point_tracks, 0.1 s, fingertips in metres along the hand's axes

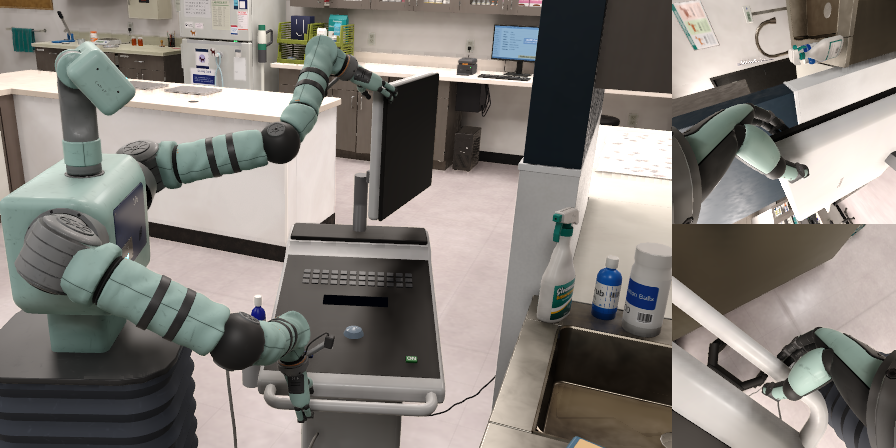R -57 389 1471, 19 48 86, -6 88 -47, 36, tips 13 14 105, 18 62 106, 4 62 105. L 112 -324 1730, 36 30 88, -89 -18 42, 51, tips 13 -6 105, 18 -70 105, 4 -70 105. Camera 1760, 2 -94 -34
0: (295.5, 386.8, 1.368)
1: (309.6, 388.8, 1.484)
2: (307.6, 414.6, 1.458)
3 thumb: (0.013, 0.014, 0.105)
4 index: (0.018, 0.062, 0.106)
5 middle: (0.004, 0.062, 0.105)
10: (363.6, 72.9, 1.624)
11: (366.2, 95.1, 1.745)
12: (391.6, 97.7, 1.715)
13 thumb: (0.013, -0.006, 0.105)
14 index: (0.018, -0.070, 0.105)
15 middle: (0.004, -0.070, 0.105)

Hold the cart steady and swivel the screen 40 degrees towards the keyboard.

0: (296.0, 387.7, 1.372)
1: (309.9, 391.5, 1.486)
2: (308.4, 413.2, 1.464)
3 thumb: (0.013, 0.018, 0.105)
4 index: (0.018, 0.056, 0.106)
5 middle: (0.004, 0.057, 0.105)
10: (364.6, 72.3, 1.627)
11: (368.1, 94.6, 1.747)
12: (391.5, 97.0, 1.719)
13 thumb: (0.013, -0.010, 0.105)
14 index: (0.018, -0.069, 0.105)
15 middle: (0.004, -0.067, 0.105)
